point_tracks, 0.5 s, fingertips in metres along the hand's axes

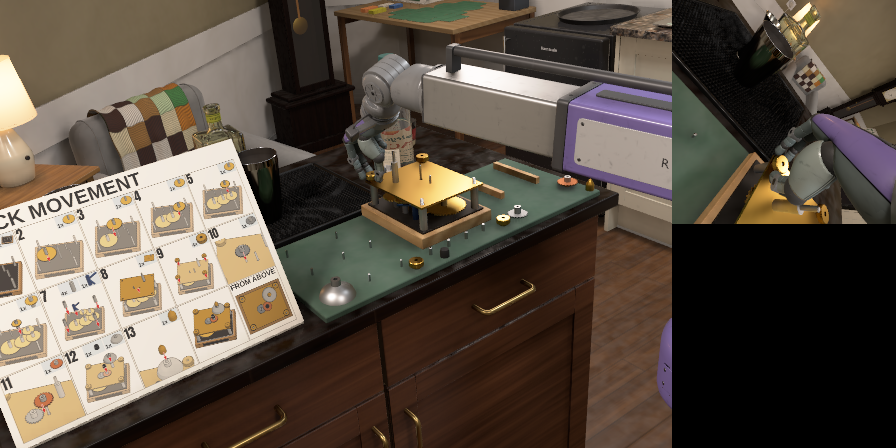R 67 -94 1279, 30 79 53, -59 -29 76, 22, tips 15 30 121, 24 67 122, 7 66 123, -9 32 78, -18 32 70. Base. Camera 599, -12 -89 -45
0: (352.5, 116.5, 1.215)
1: (377.8, 175.3, 1.263)
2: (363.8, 170.1, 1.295)
3 thumb: (0.015, 0.030, 0.121)
4 index: (0.024, 0.067, 0.122)
5 middle: (0.007, 0.066, 0.123)
6 ring: (-0.009, 0.032, 0.078)
7 little: (-0.018, 0.032, 0.070)
base: (0.000, 0.000, 0.000)

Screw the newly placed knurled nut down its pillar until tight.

0: (352.6, 115.6, 1.217)
1: (374.2, 173.7, 1.270)
2: (367.1, 170.5, 1.289)
3 thumb: (0.016, 0.044, 0.117)
4 index: (0.023, 0.061, 0.121)
5 middle: (0.006, 0.057, 0.120)
6 ring: (-0.009, 0.031, 0.074)
7 little: (-0.017, 0.031, 0.066)
